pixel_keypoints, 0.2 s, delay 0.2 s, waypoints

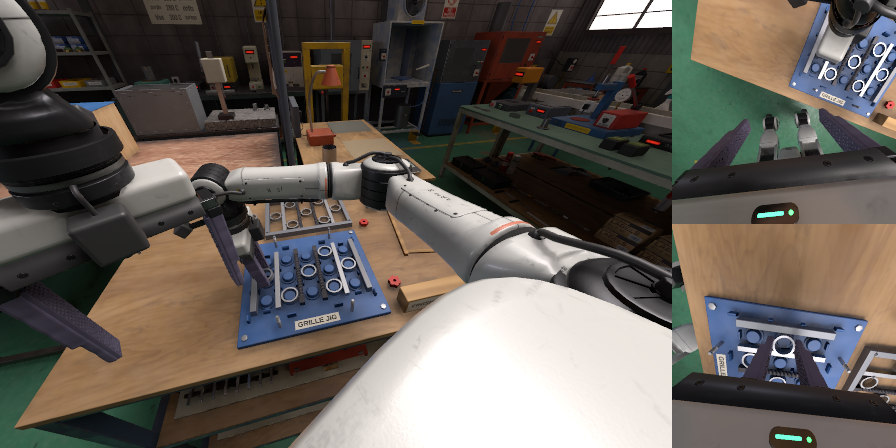R -180 126 558, 14 75 65, -23 -62 75, 39. L -191 100 275, 0 78 63, 73 -43 53, 128. Base. Head -43 39. Camera 1344, 0 -78 -63

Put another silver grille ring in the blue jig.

R412526511427588516427565502 L286511498 B500500500
